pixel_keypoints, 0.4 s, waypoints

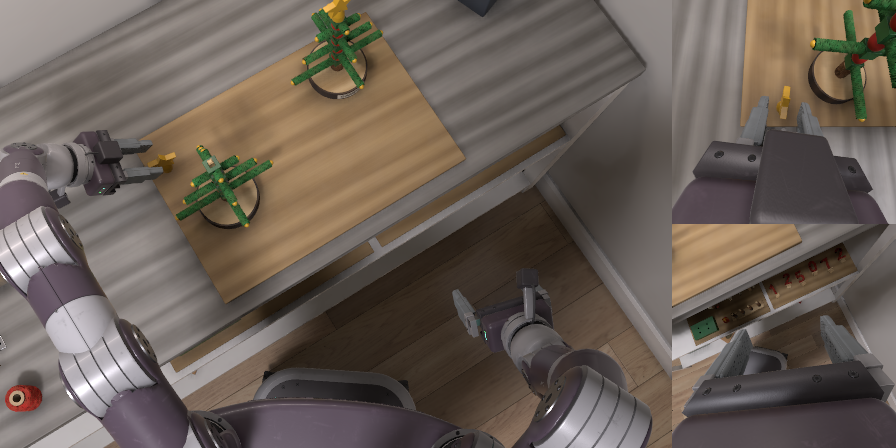R 240 104 1201, -17 -38 91, 96 -28 7, 94. L -321 -109 1328, 66 -12 75, 40 89 -21, 42. Base. Camera 2163, 1 -22 -97

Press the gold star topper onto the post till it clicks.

R683657500618614500688583500 L266406514333424513320378513 B500500500
